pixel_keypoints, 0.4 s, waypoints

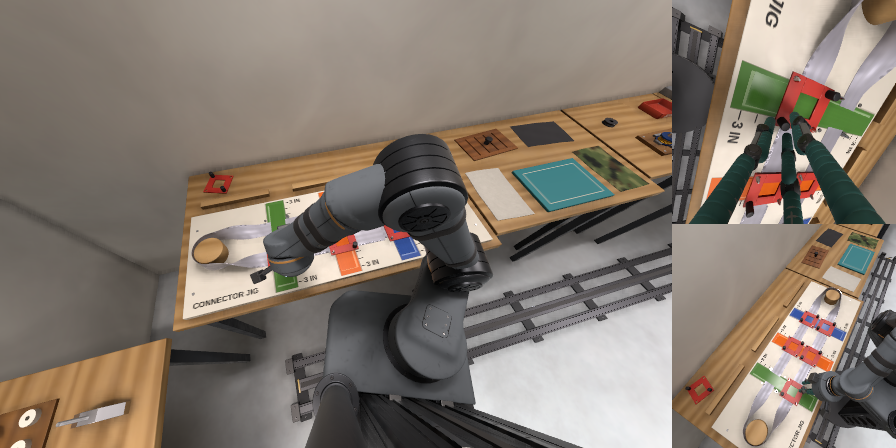R -130 107 679, -16 22 96, -96 -25 -11, 28. Base. Camera 671, 0 -52 -86

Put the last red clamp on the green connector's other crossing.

R446508478455526479441516481 B500500500
